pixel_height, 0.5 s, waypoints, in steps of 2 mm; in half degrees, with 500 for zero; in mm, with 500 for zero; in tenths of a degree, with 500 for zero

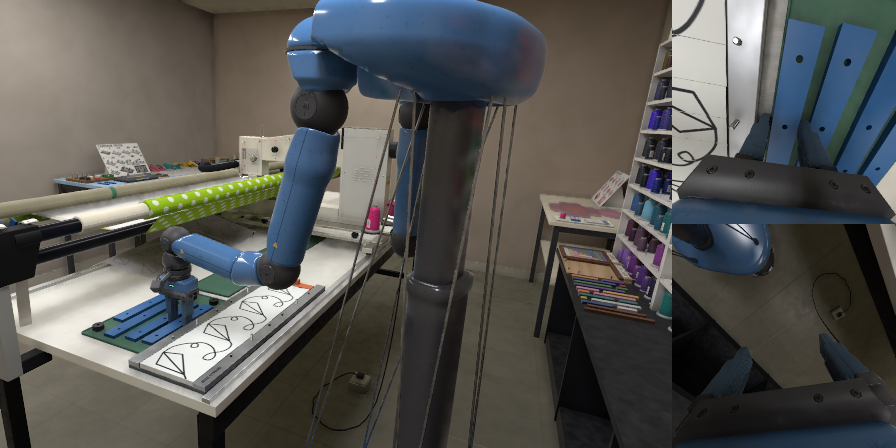R 324 493 1466, 0 100 0, -66 0 75, 94. L -398 551 1019, 0 100 0, -92 0 40, 40. Base. Camera 1422, 1 25 97, 100 -5 0

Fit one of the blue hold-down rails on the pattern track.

R415256465 L179318435500500500487 B500500500
